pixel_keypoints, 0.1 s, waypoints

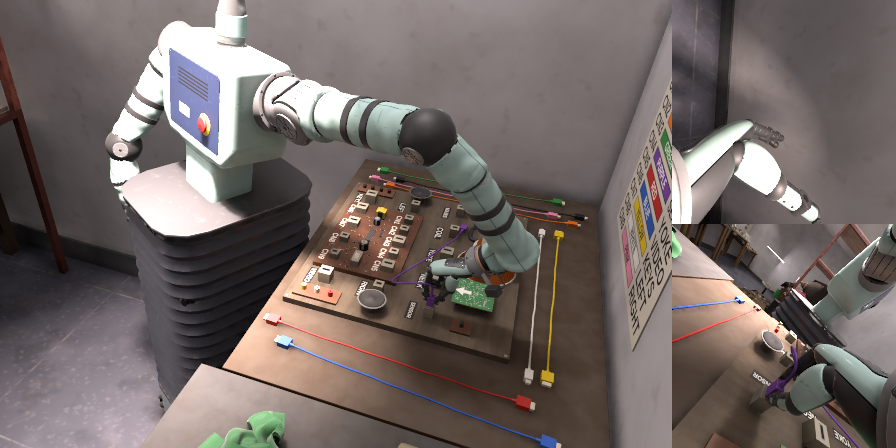R 193 149 1131, -24 79 56, -87 -43 25, 2, tips 10 29 104, 14 49 106, 5 38 52. L -422 -38 1734, 74 -60 31, 20 -24 -95, 81, tips 13 10 103, 18 -89 104, 3 -90 105. Base. Camera 1613, 4 -82 -56

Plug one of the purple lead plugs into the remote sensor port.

R610540508596613504588608503t506528487i506472485m500500500 L332515500t500500500i500500500m500500500 B500500500
